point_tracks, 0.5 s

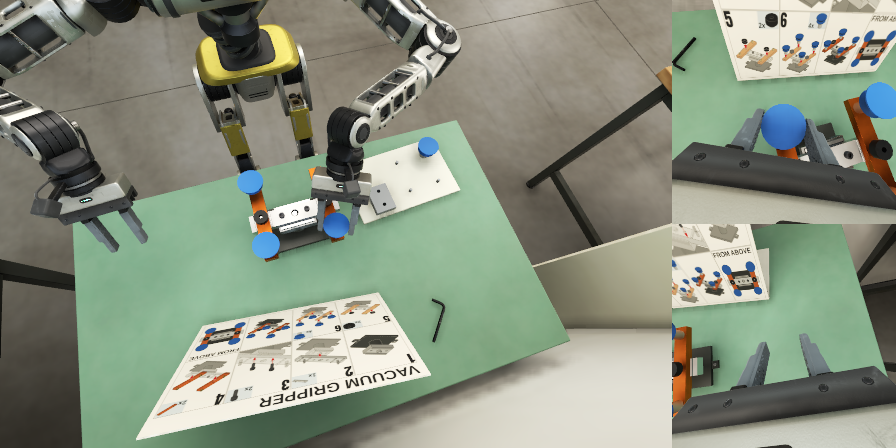R -398 31 583, 16 78 60, -94 31 -14, 43. L 1 5 648, -11 83 55, -99 -14 2, 55. Base. Camera 762, 4 -33 -94
0: (84.7, 185.5, 0.510)
1: (143.2, 234.1, 0.587)
2: (108.7, 244.6, 0.578)
10: (342.0, 173.4, 0.582)
11: (317.9, 222.7, 0.649)
12: (352.7, 227.7, 0.647)
base: (0.000, 0.000, 0.000)

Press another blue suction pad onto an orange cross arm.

0: (84.7, 185.5, 0.510)
1: (143.3, 234.1, 0.587)
2: (108.7, 244.6, 0.578)
10: (342.0, 173.4, 0.582)
11: (313.5, 222.1, 0.649)
12: (357.1, 228.3, 0.647)
